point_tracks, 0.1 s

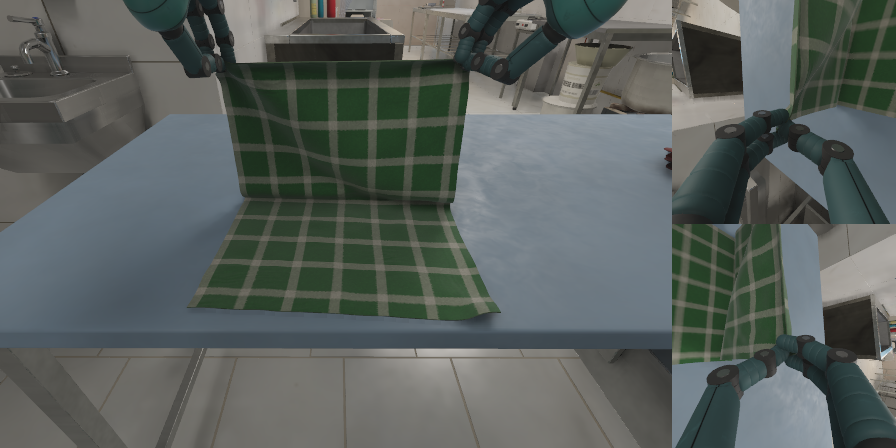R 149 -183 363, -44 14 88, 0 -99 16, 0, tips 0 -4 142, 12 1 142, -12 8 145. L -136 -188 377, 10 17 98, 0 99 -17, 0, tips 0 2 145, 12 -3 147, -12 0 145. Base. Head 0 34. Camera 1065, 0 -82 -57
0: (595.5, -34.0, 0.257)
1: (471.5, 64.9, 0.362)
2: (470.3, 48.4, 0.365)
3: (0.000, -0.004, 0.142)
4: (0.012, 0.001, 0.142)
5: (-0.012, 0.008, 0.145)
10: (146.2, -41.7, 0.259)
11: (214.9, 66.4, 0.375)
12: (216.1, 50.6, 0.378)
13: (0.000, 0.002, 0.145)
14: (0.012, -0.003, 0.147)
15: (-0.012, 0.000, 0.145)
base: (0.000, 0.000, 0.000)
head: (0.000, 0.601)

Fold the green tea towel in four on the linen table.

0: (584.9, -38.6, 0.268)
1: (467.5, 58.6, 0.372)
2: (466.4, 42.6, 0.376)
3: (0.000, 0.012, 0.133)
4: (0.012, -0.007, 0.138)
5: (-0.012, -0.009, 0.137)
10: (152.3, -47.5, 0.269)
11: (217.3, 59.4, 0.386)
12: (218.4, 44.0, 0.389)
13: (0.000, -0.022, 0.129)
14: (0.012, 0.017, 0.135)
15: (-0.012, 0.017, 0.136)
